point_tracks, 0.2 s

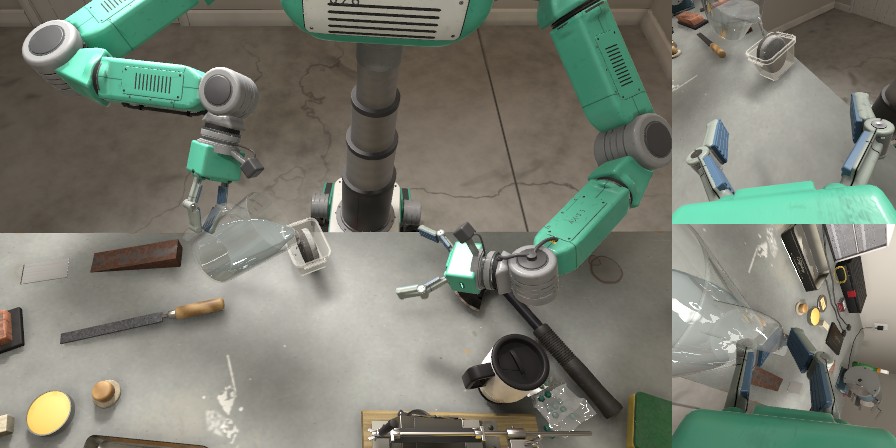R -220 3 818, -24 96 16, -70 -6 -71, 11. L 133 67 908, -84 -7 53, 38 -79 49, 116. Base. Camera 1794, 0 -54 -84
0: (216.4, 153.2, 0.800)
1: (210.0, 225.1, 0.830)
2: (193.3, 224.1, 0.807)
10: (472.9, 267.2, 0.844)
11: (418.7, 230.1, 0.941)
12: (396.1, 291.3, 0.874)
base: (0.000, 0.000, 0.000)

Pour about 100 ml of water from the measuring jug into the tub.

0: (217.3, 151.9, 0.798)
1: (207.7, 223.7, 0.824)
2: (197.0, 223.0, 0.810)
10: (473.0, 267.0, 0.844)
11: (418.7, 229.9, 0.941)
12: (396.1, 291.0, 0.874)
